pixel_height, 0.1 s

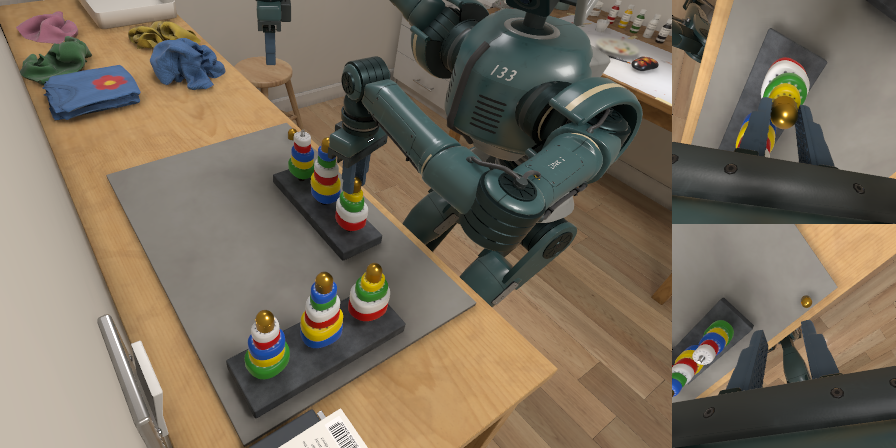R -117 446 1000, 0 100 1, -11 -1 99, 35. L 68 544 687, 0 100 0, -66 0 -75, 25. Base. Camera 700, 4 69 72, 100 -6 0

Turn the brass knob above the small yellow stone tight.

R270054255 L353182156500493500510 B500500500
